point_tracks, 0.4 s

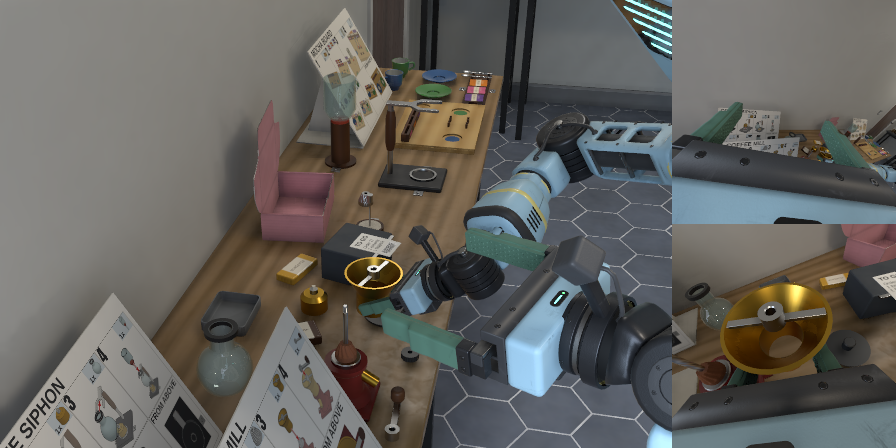R 69 130 1501, -74 26 61, 46 -46 76, 59. L 86 47 702, -76 -25 60, 63 -52 57, 110. Base. Camera 1792, -2 -87 -50
0: (430.5, 282.2, 1.427)
1: (364.7, 309.5, 1.470)
2: (384.1, 285.8, 1.531)
10: (576.0, 328.4, 0.630)
11: (482.3, 238.4, 0.740)
12: (392.9, 327.7, 0.665)
base: (0.000, 0.000, 0.000)

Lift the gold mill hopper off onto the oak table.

0: (429.5, 324.1, 1.476)
1: (369.3, 341.1, 1.539)
2: (391.1, 322.0, 1.586)
10: (575.9, 328.7, 0.630)
11: (482.2, 238.6, 0.740)
12: (392.8, 328.0, 0.665)
